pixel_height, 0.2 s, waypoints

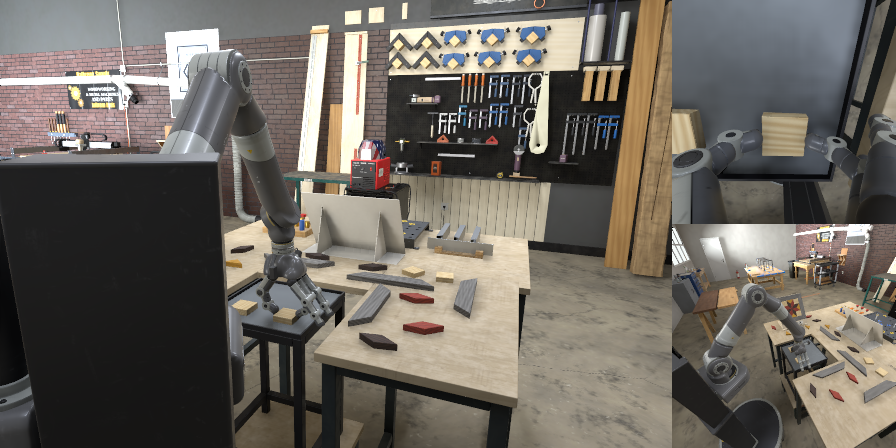R -129 522 1110, 4 100 0, 92 -4 -38, 52, tips 0 -39 163, 30 113 167, 0 37 165, -30 113 166. Base. Camera 543, 0 24 97, 100 -1 0

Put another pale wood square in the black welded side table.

R287307033500500500492t500504497i500509493m500495499r500509493
